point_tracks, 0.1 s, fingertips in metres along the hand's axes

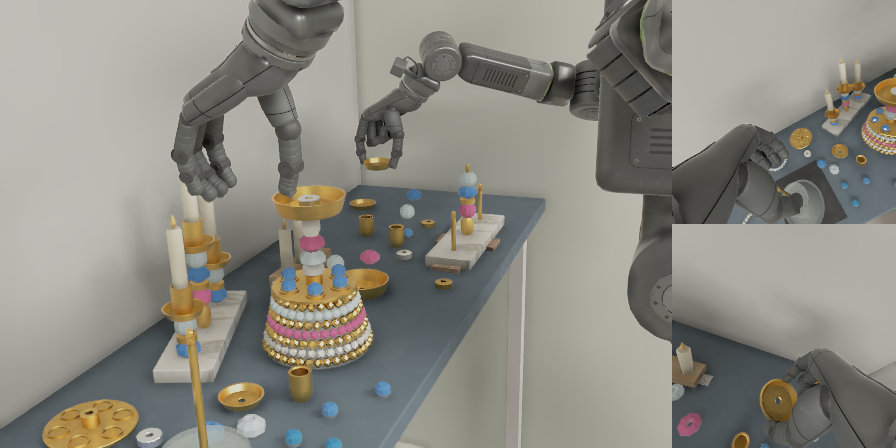R 78 -122 1473, -7 98 18, -79 -17 59, 34, tips 15 13 124, 15 79 125, 7 45 63, -10 43 56, -22 42 51. L -73 -40 702, 13 87 48, 91 9 -40, 47, tips 15 -16 124, 21 -78 126, 4 -78 125, -12 -78 122, -27 -80 109. Base. Camera 518, -5 -95 -32
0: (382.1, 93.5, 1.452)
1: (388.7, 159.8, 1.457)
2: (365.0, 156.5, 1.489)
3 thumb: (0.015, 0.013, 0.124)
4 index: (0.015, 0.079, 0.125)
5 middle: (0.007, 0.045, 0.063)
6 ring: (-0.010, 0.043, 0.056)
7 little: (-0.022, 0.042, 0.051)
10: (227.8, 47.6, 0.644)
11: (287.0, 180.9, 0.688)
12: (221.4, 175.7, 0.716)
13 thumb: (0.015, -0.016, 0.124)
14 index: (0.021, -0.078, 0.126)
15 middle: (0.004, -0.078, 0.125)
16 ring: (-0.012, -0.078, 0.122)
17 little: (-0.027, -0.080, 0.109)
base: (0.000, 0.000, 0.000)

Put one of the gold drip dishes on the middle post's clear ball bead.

0: (394.6, 88.2, 1.449)
1: (400.7, 153.9, 1.457)
2: (381.5, 152.6, 1.475)
3 thumb: (0.015, 0.024, 0.123)
4 index: (0.016, 0.069, 0.124)
7 little: (-0.021, 0.042, 0.051)
10: (227.7, 47.8, 0.644)
11: (286.9, 181.1, 0.688)
12: (221.2, 175.9, 0.716)
13 thumb: (0.015, -0.015, 0.124)
